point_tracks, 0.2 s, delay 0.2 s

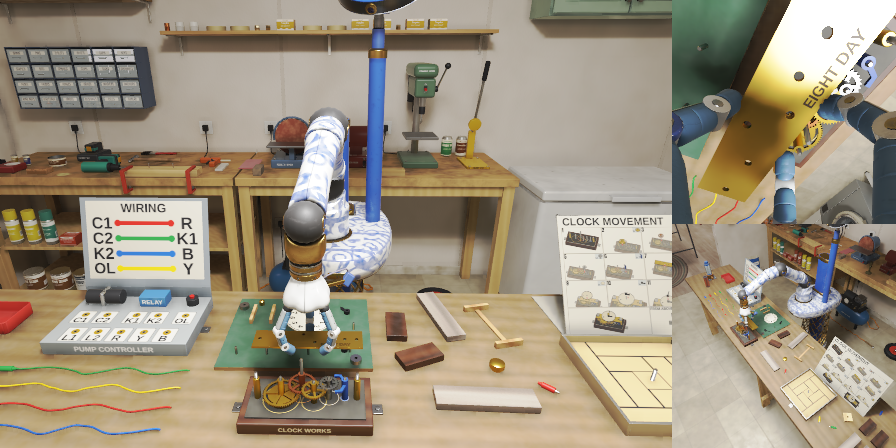R -55 230 830, 0 93 37, -2 37 -93, 61, tips 0 -44 147, 31 19 146, -31 19 146. Base. Camera 651, 0 -93 -38
0: (305.6, 286.9, 0.786)
1: (308.7, 328.1, 0.868)
2: (305.4, 354.1, 0.793)
3: (0.000, -0.044, 0.147)
4: (0.031, 0.019, 0.146)
5: (-0.031, 0.019, 0.146)
base: (0.000, 0.000, 0.000)

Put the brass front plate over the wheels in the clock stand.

0: (305.0, 289.2, 0.778)
1: (307.9, 332.9, 0.853)
2: (305.1, 354.5, 0.791)
3: (0.000, -0.028, 0.143)
4: (0.028, 0.009, 0.145)
5: (-0.028, 0.008, 0.144)
